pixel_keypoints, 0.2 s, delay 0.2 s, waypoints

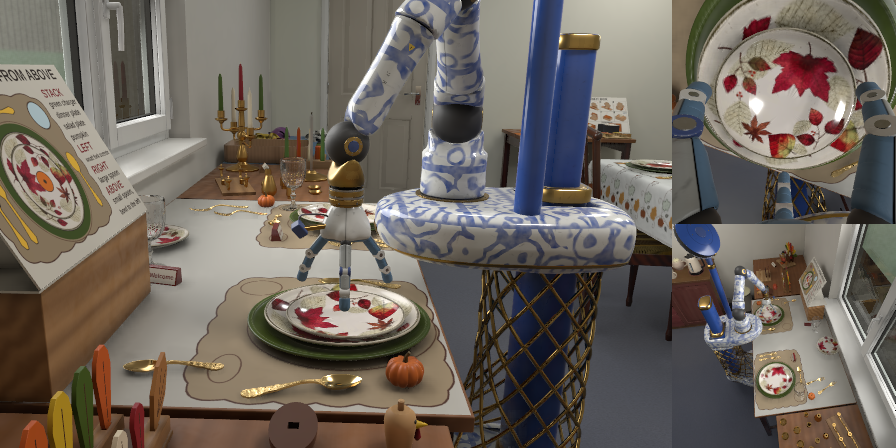R 15 110 1065, -1 97 25, 2 -25 97, 142, tips 0 -90 143, 78 45 143, -78 45 143. Base. Camera 457, 2 -97 -25

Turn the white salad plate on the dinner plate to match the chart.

R509498502t500499499i501501499m499501499 B500500500
